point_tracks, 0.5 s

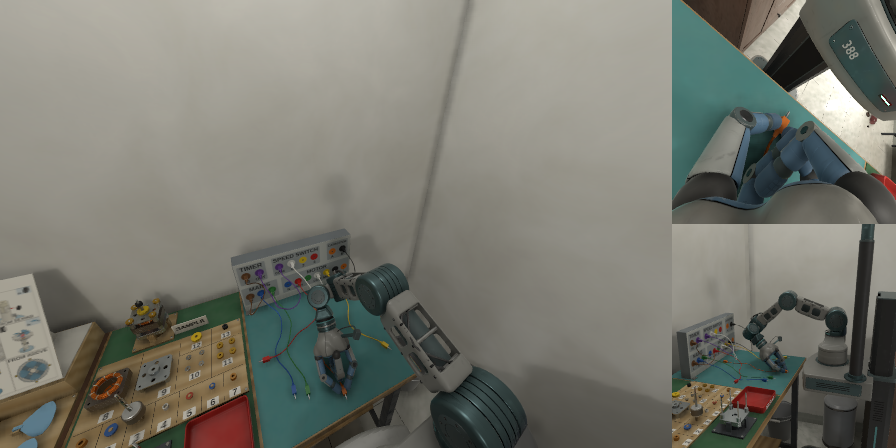R 14 474 657, 26 94 -21, -93 18 -31, 7, tips 0 -17 157, -23 0 94, 0 8 157, 17 0 122. Base. Camera 760, 0 -86 -51
0: (329.5, 341.5, 0.682)
1: (344.0, 382.8, 0.662)
2: (335.6, 386.5, 0.653)
3: (0.000, -0.017, 0.157)
4: (-0.023, 0.000, 0.094)
5: (0.000, 0.008, 0.157)
6: (0.017, 0.000, 0.122)
base: (0.000, 0.000, 0.000)

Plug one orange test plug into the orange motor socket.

0: (329.8, 339.3, 0.677)
1: (343.2, 381.3, 0.655)
2: (336.8, 384.1, 0.649)
3: (0.000, -0.009, 0.153)
4: (-0.024, 0.000, 0.099)
5: (0.000, -0.004, 0.150)
6: (0.024, 0.000, 0.108)
